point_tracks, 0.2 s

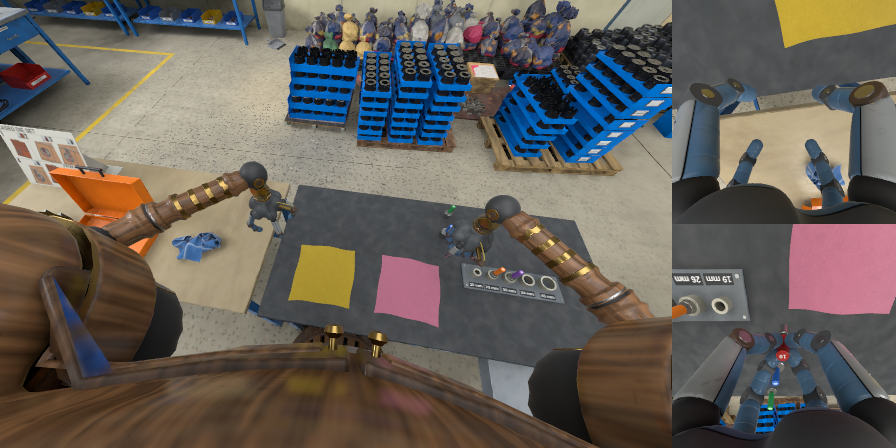R 467 100 876, -1 50 87, -58 -71 40, 11, tips 0 -16 178, 15 0 178, 0 15 178, -16 0 178. L -252 -7 926, 0 50 86, 45 77 -45, 110, tips 0 65 179, 65 0 179, 0 -65 179, -65 0 179. Base. Camera 1744, 0 -51 -86
0: (470.6, 234.7, 0.772)
1: (457.5, 251.7, 0.870)
2: (451.2, 245.7, 0.882)
3: (0.000, -0.016, 0.178)
4: (0.015, 0.000, 0.178)
5: (0.000, 0.015, 0.178)
6: (-0.016, 0.000, 0.178)
10: (266.6, 204.7, 0.822)
11: (279.5, 233.8, 0.897)
12: (269.2, 209.6, 0.955)
13: (0.000, 0.065, 0.179)
14: (0.065, 0.000, 0.179)
15: (0.000, -0.065, 0.179)
16: (-0.065, 0.000, 0.179)
base: (0.000, 0.000, 0.000)

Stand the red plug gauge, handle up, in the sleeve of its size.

0: (486.4, 240.6, 0.760)
1: (470.3, 256.2, 0.860)
2: (466.0, 252.2, 0.868)
3: (0.000, 0.000, 0.168)
4: (-0.010, 0.000, 0.162)
5: (0.001, -0.010, 0.162)
6: (0.009, -0.002, 0.162)
10: (266.6, 204.7, 0.823)
11: (279.5, 233.8, 0.897)
12: (269.2, 209.6, 0.955)
14: (0.064, 0.000, 0.179)
15: (0.000, -0.064, 0.179)
16: (-0.064, 0.000, 0.179)
